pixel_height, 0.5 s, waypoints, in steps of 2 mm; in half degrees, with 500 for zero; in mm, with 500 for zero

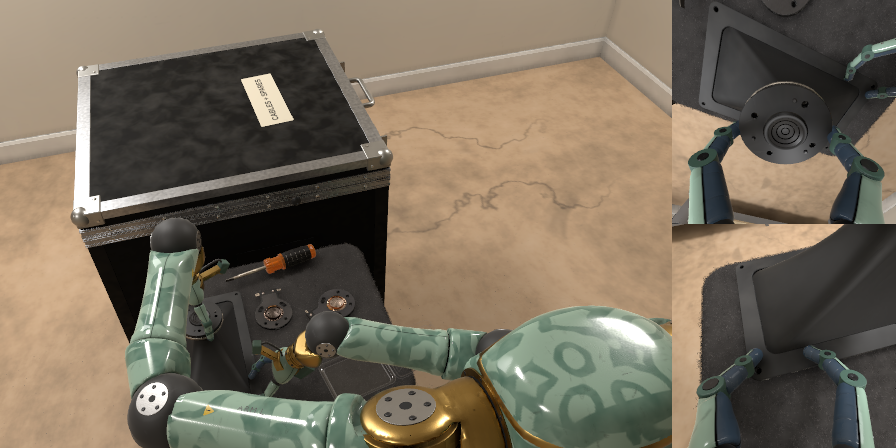R -155 864 532, -71 70 -5, -7 0 100, 32, tips 0 -22 96, 0 20 96. L -237 781 601, 0 100 0, 57 1 -82, 63, tips 0 39 96, 0 -36 97. Camera 1617, -2 70 72, 100 3 0

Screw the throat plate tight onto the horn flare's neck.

R253387373500500499501t500498501i500498501 L197318418500502500520t500511500i500486499
